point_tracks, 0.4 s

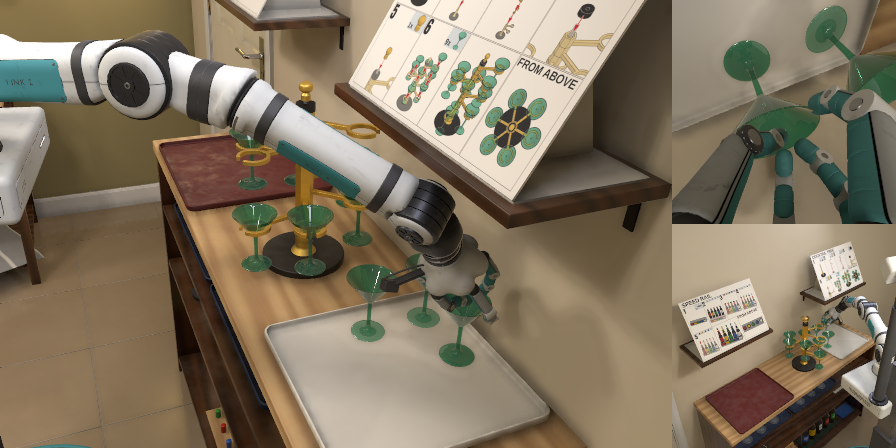R 214 114 1051, 40 52 76, 60 -77 21, 13, tips 0 -6 146, 46 -14 147, 11 15 147, -11 15 147, -45 -14 147. Base. Camera 1587, 4 -87 -49
0: (447.9, 258.3, 0.960)
1: (462.1, 302.1, 1.048)
2: (473.7, 285.8, 1.054)
3: (0.000, -0.006, 0.146)
4: (0.046, -0.014, 0.147)
5: (0.011, 0.015, 0.147)
6: (-0.011, 0.015, 0.147)
7: (-0.045, -0.014, 0.147)
base: (0.000, 0.000, 0.000)

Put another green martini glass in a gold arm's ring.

0: (448.1, 258.3, 0.959)
1: (462.4, 302.2, 1.047)
2: (474.0, 285.8, 1.053)
4: (0.040, -0.014, 0.146)
5: (0.011, 0.016, 0.147)
6: (-0.011, 0.016, 0.147)
7: (-0.038, -0.014, 0.146)
